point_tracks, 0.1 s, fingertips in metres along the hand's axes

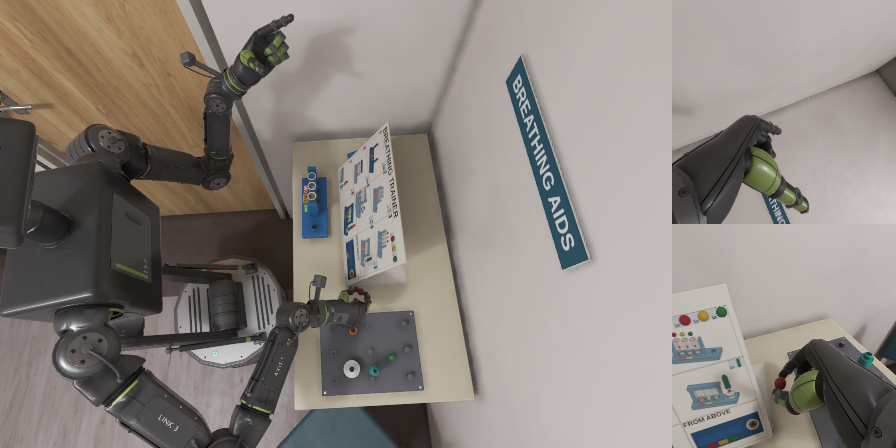R 66 187 927, 34 -30 89, 88 45 -18, 7, tips 15 31 125, 15 62 126, 6 44 67, -10 42 59, -21 41 54. L -119 -354 673, 63 27 -73, -45 89 -6, 72, tips 15 12 123, 15 -106 124, 6 -43 75, -10 -40 66, -21 -39 60. Base. Camera 1862, -3 -36 -93
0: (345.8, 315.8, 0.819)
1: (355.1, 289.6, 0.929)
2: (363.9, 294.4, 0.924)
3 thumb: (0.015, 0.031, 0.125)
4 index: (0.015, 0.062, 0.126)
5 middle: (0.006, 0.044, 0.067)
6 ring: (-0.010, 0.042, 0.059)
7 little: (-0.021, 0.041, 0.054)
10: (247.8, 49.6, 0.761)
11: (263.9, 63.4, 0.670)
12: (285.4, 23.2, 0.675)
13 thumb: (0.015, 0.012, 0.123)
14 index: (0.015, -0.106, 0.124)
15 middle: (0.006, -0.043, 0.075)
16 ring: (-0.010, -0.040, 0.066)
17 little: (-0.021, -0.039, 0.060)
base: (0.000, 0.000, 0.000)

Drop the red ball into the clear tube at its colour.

0: (335.6, 298.5, 0.832)
1: (344.2, 273.9, 0.942)
2: (351.0, 276.7, 0.939)
3 thumb: (0.015, 0.036, 0.123)
4 index: (0.016, 0.056, 0.124)
5 middle: (0.006, 0.044, 0.066)
6 ring: (-0.010, 0.042, 0.058)
10: (248.0, 49.6, 0.761)
11: (264.2, 63.3, 0.670)
12: (285.6, 23.3, 0.676)
14 index: (0.016, -0.106, 0.124)
17 little: (-0.021, -0.039, 0.059)
